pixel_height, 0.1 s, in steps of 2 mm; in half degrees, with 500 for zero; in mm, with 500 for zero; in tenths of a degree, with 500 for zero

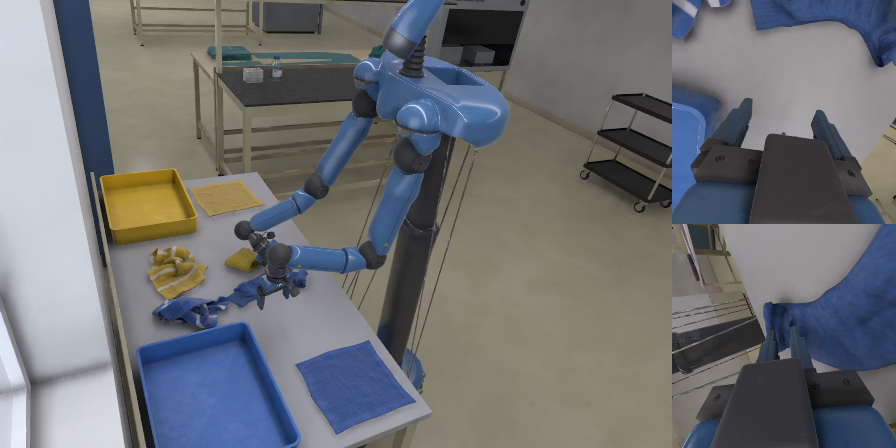R -57 1178 1489, 78 59 -22, -61 79 -3, 20. L -89 1118 1250, -6 98 20, 81 -7 58, 86. Base. Camera 2045, 6 54 84, 99 -11 0

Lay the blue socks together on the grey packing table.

R284267437499500508504 L272298463 B500500500
